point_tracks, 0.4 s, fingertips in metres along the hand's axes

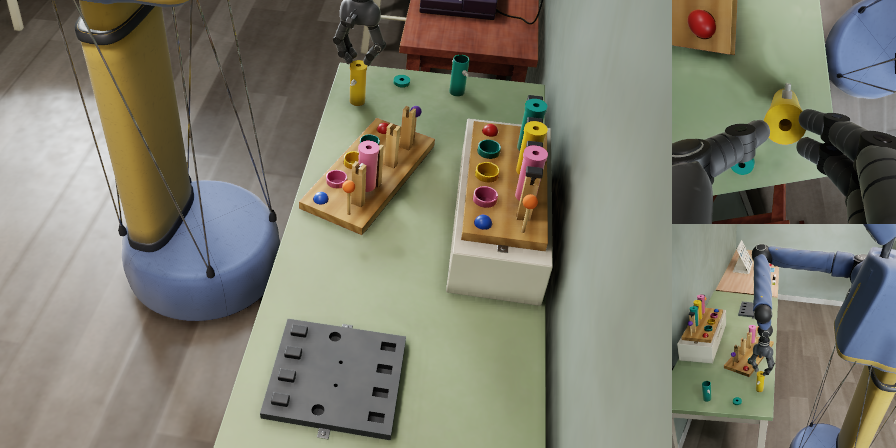R 64 -461 2172, 0 72 70, -90 -31 31, 27, tips 0 -26 177, 15 24 178, -15 24 178. Base. Camera 1353, 1 -71 -70
0: (359.3, 15.8, 2.088)
1: (366.0, 57.2, 2.164)
2: (350.5, 53.0, 2.179)
3 thumb: (0.000, -0.026, 0.177)
4 index: (0.015, 0.024, 0.178)
5 middle: (-0.015, 0.024, 0.178)
base: (0.000, 0.000, 0.000)

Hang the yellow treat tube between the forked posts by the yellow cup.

0: (359.2, 15.8, 2.088)
1: (370.9, 58.6, 2.160)
2: (345.4, 51.8, 2.184)
3 thumb: (0.000, -0.041, 0.177)
4 index: (0.015, 0.040, 0.178)
5 middle: (-0.015, 0.039, 0.178)
